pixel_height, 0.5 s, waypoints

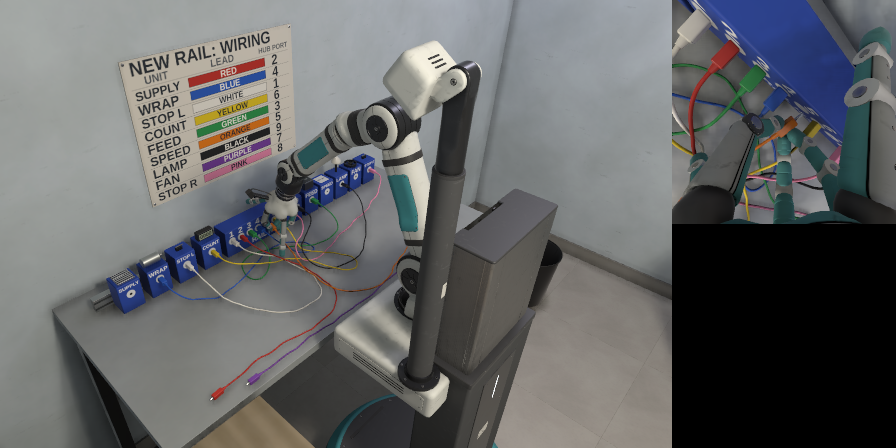R -188 905 1294, -29 92 25, 79 9 60, 11, tips 0 -13 148, 108 -36 134, 6 11 147, -8 12 147, -107 -35 134. Base. Camera 969, 0 57 82, 100 -1 0

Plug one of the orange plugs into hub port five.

R274225064499476500489t500503497i497501502m499496498r501497499l501501501 B500500500
